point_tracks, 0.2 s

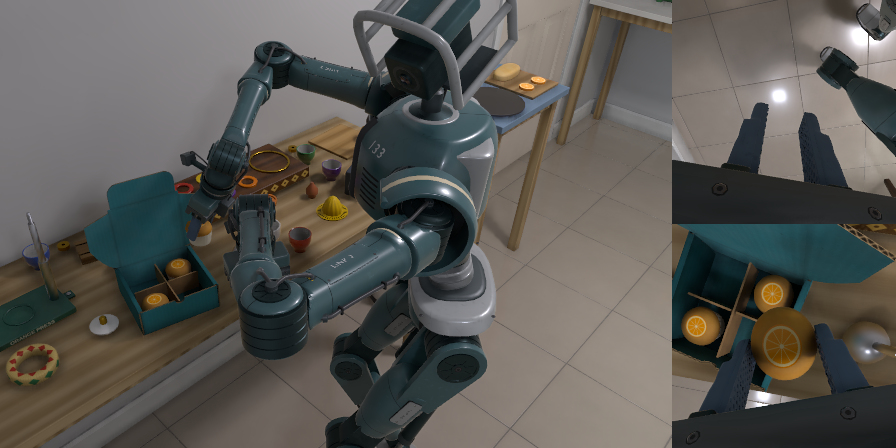R -291 6 1343, -39 64 66, 38 -54 75, 51. L -146 150 1183, -4 81 58, 92 -20 34, 28. Base. Camera 980, 4 -80 -59
0: (214.0, 188.0, 1.264)
1: (190.0, 235.0, 1.317)
2: (208.0, 216.9, 1.370)
10: (255.5, 252.6, 1.113)
11: (269.9, 299.6, 1.191)
12: (245.6, 305.7, 1.174)
base: (0.000, 0.000, 0.000)

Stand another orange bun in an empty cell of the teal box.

0: (189.0, 203.6, 1.257)
1: (166.2, 251.4, 1.306)
2: (183.1, 232.7, 1.360)
10: (255.6, 252.5, 1.113)
11: (270.0, 299.5, 1.191)
12: (245.7, 305.6, 1.175)
